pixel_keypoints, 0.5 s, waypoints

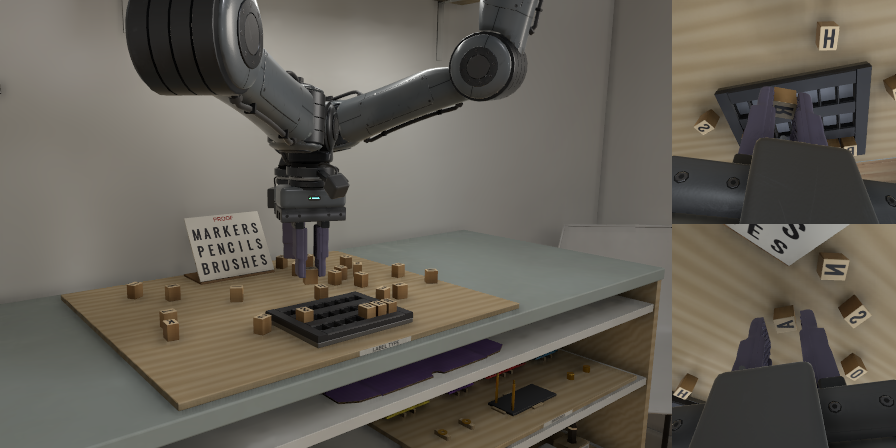R -77 48 1112, -1 98 17, 18 -17 97, 29. L -38 65 898, -1 98 18, 96 -4 26, 19. Base. Camera 296, 0 -98 -17

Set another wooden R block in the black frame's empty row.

L493446497500568480485563512 B500500500
